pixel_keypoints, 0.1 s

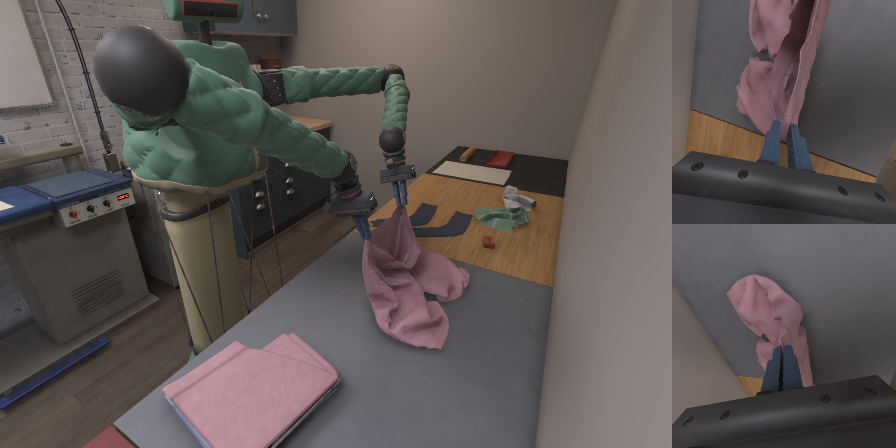R 84 28 987, 36 85 40, -81 6 59, 2. L 222 -74 1192, 18 97 14, -81 7 58, 11. Base. Camera 709, 0 -89 -45

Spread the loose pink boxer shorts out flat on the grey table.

R507467522524521524519521519 L553421517555474515561472520 B500500500
